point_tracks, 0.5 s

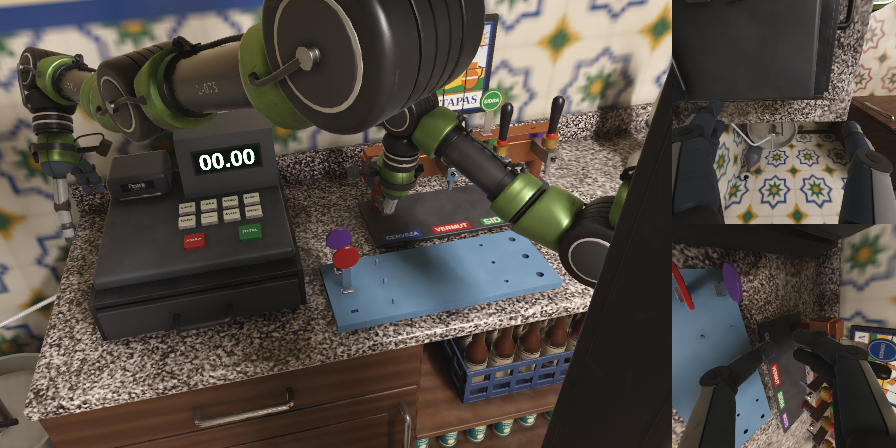R 82 -63 1032, -17 21 96, -13 -97 19, 19, tips 0 -18 146, 12 18 147, -12 17 146. L -456 -28 962, 4 80 60, 9 60 -80, 126, tips 0 75 145, 12 -74 147, -12 -74 147. Base. Camera 1687, -4 -80 -60
0: (395.0, 170.9, 0.916)
1: (378.8, 199.8, 1.028)
2: (376.0, 180.4, 1.036)
3: (0.000, -0.018, 0.146)
4: (0.012, 0.018, 0.147)
5: (-0.012, 0.017, 0.146)
10: (57.1, 148.4, 0.890)
11: (68.3, 232.2, 0.903)
12: (91.7, 185.4, 1.020)
13: (0.000, 0.075, 0.145)
14: (0.012, -0.074, 0.147)
15: (-0.012, -0.074, 0.147)
base: (0.000, 0.000, 0.000)

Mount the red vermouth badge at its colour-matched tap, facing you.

0: (350.6, 187.2, 0.917)
1: (354.6, 237.6, 0.999)
2: (362.1, 221.9, 1.020)
3: (0.000, -0.019, 0.146)
5: (-0.012, 0.017, 0.147)
10: (57.1, 148.4, 0.890)
11: (68.2, 232.2, 0.904)
12: (91.7, 185.5, 1.020)
